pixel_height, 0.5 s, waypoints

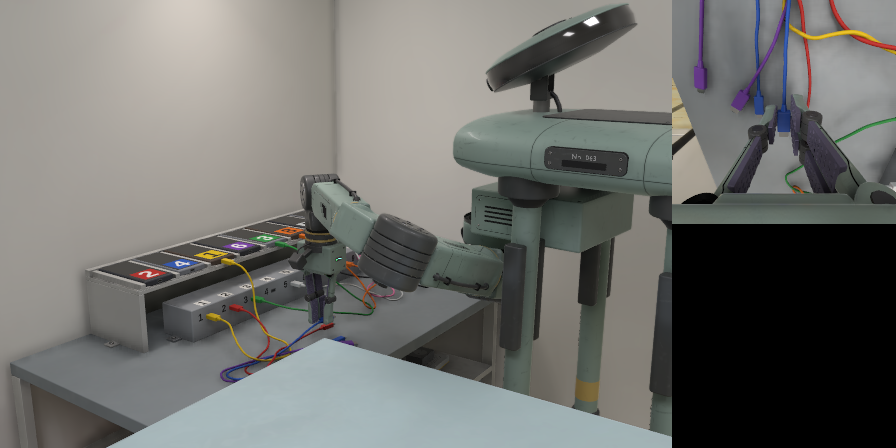R -35 516 1382, 0 100 1, -78 -1 63, 15. Base. Camera 570, 0 23 97, 100 2 0

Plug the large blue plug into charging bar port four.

R316297078500457500485 B500500500
